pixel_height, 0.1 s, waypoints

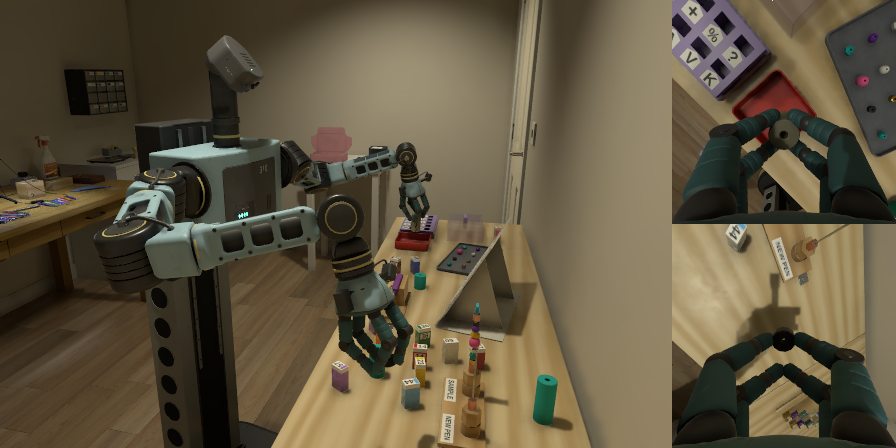R 64 403 650, 27 94 -21, 75 -34 -57, 18, tips 19 -17 130, 19 17 131, -19 6 127, -19 -7 127. L 270 462 1646, 20 97 13, 55 0 -83, 6, tips 19 11 130, 19 -11 130, -19 -12 130, -19 12 130. Base. Camera 575, 0 28 96, 100 1 0

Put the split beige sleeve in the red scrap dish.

R380360172501500500486t500511496i500483493m500494497r500506497 L415218101501500500494t500497499i501504499m501506497r501495498 B500500500
